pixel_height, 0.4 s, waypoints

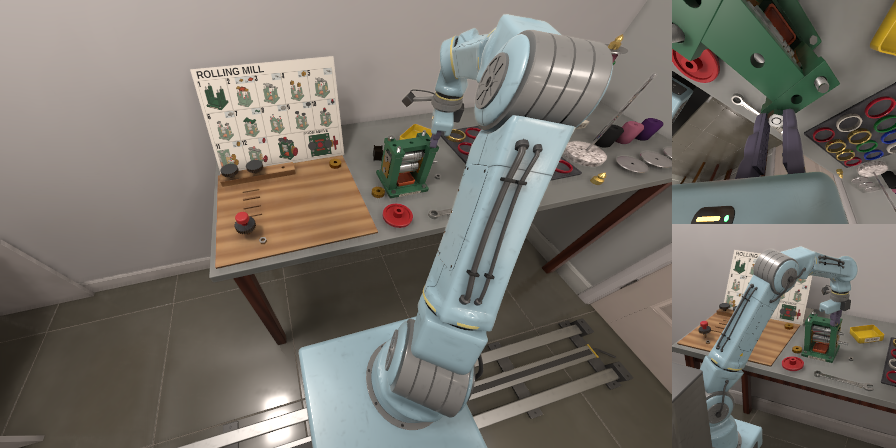R 266 394 617, 0 100 0, 27 0 96, 16. Base. Camera 557, 0 78 63, 100 0 0

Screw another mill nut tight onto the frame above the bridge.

R436138163501601500484
